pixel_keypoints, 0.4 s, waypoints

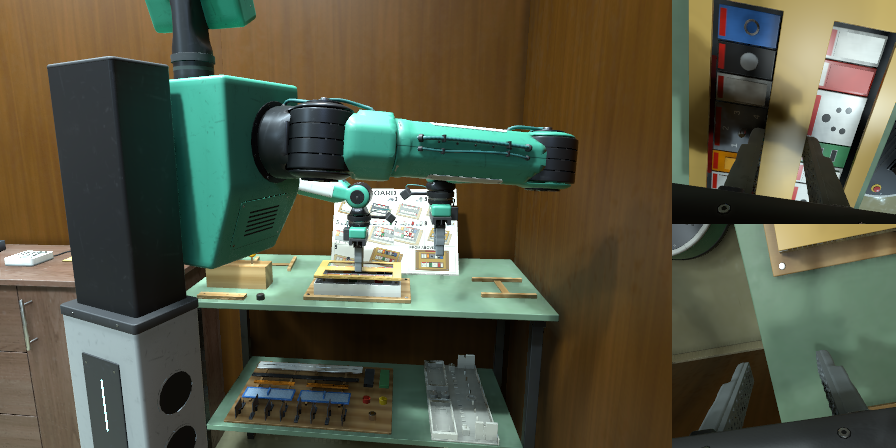R 272 64 1204, 1 98 19, 14 -19 97, 56. L 68 122 1338, 1 98 19, -15 19 -97, 34. Base. Camera 459, -2 -98 -20

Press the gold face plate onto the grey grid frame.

R602468500602540500600530500 L522505501521567507523562495 B500500500
